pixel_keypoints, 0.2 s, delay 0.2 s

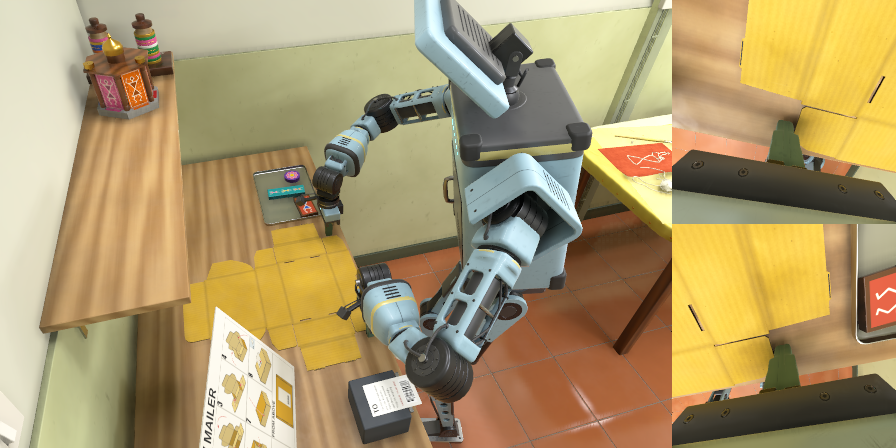R -24 24 1580, 0 74 68, -27 -65 71, 0. L 92 285 1293, 1 74 67, -28 -64 71, 0. Base. Camera 1095, 0 -74 -67

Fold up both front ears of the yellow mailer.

R492472494495519492492510497 L533610509529645512533658508 B500500500
